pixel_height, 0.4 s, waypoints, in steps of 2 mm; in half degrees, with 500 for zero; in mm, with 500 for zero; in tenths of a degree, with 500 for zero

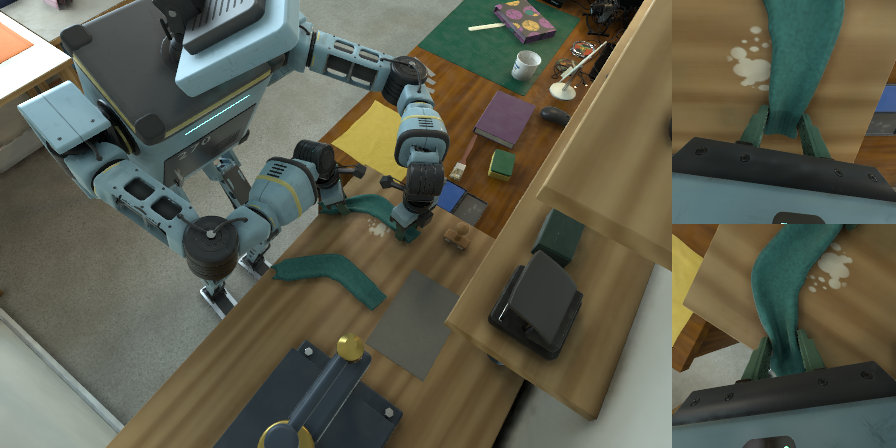R 61 953 661, 37 93 5, 15 0 -99, 37. L 222 955 587, 0 100 0, 76 0 65, 43. Base. Camera 1827, 4 85 53, 100 -4 0

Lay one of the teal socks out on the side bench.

R342203436500500500473 L407229434501499500482 B500500500
